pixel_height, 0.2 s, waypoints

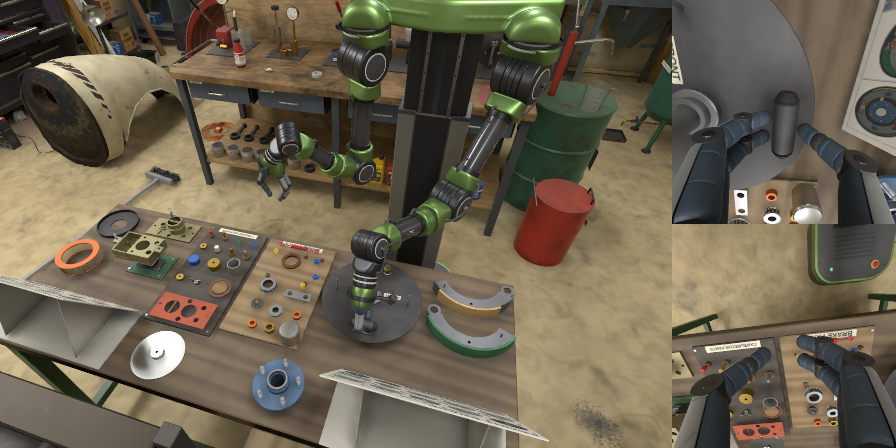R -216 827 1044, 0 100 0, 95 0 -32, 27, tips 0 -23 145, 12 22 147, -12 22 147. L 61 921 603, 3 100 -1, -29 0 -96, 29, tips 0 23 145, 12 -23 146, -12 -23 146. Base. Camera 998, -1 68 73, 100 1 0

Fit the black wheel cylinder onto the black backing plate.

R275193171500500500501t500500500i500501500m500500500 L374308118502500500534t500520500i500481500m500481500 B500500500
